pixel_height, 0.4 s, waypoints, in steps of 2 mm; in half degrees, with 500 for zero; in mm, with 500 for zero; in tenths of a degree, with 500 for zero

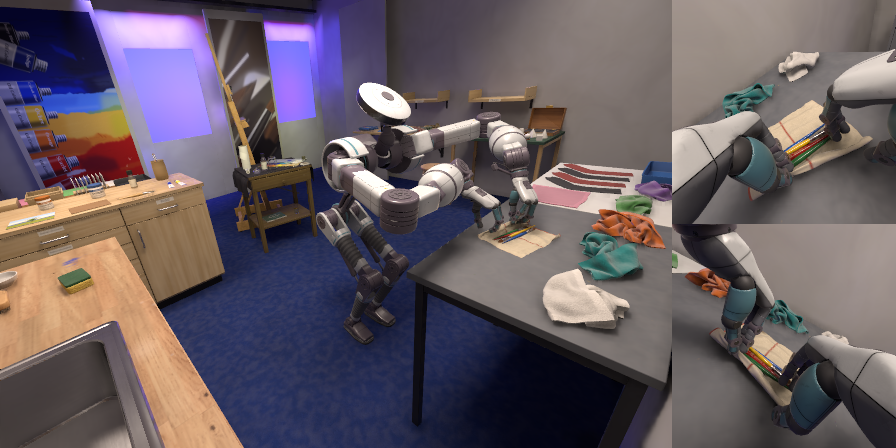R 563 560 1126, 12 99 -2, 59 -9 -81, 35, tips 21 30 153, 30 86 154, 6 85 154. L 690 557 1158, -18 98 5, -30 -11 95, 0, tips 20 -49 154, 30 -65 156, 6 -63 154. Base. Camera 1407, -3 41 91, 100 8 0

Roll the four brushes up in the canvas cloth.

R485225423493500497501t500499500i501500501m500500500 L514218425t502489497i499510497m500502500
